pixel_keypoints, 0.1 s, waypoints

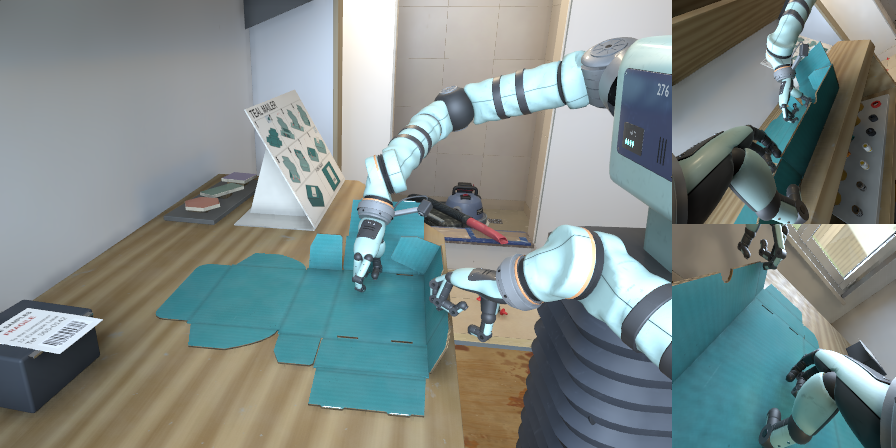R 56 108 882, -1 94 35, -45 31 -84, 25, tips 13 13 90, 13 66 91, 5 36 62. L 160 134 692, -23 82 53, 71 51 -48, 25, tips 13 -13 90, 13 -66 91, 5 -37 62. Base. Camera 416, 0 -94 -35

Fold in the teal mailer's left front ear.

R533495500537583502526600497t500500500i500500500m501500499 L650542500628659502603631498t500498500i500501500m500500499 B501501500
